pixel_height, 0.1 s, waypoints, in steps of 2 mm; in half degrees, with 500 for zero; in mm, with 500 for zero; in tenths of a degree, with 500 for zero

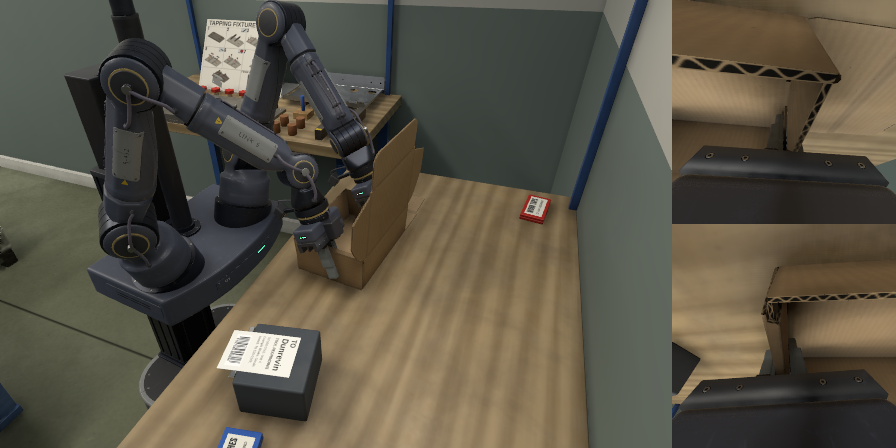R -19 599 693, 30 92 -25, 46 8 88, 12. L 112 611 889, 43 87 -23, 47 1 89, 2. Base. Camera 1471, -2 57 82, 100 3 0

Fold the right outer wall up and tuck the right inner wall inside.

R333270434496501502488 L388221428501500499498 B500500500
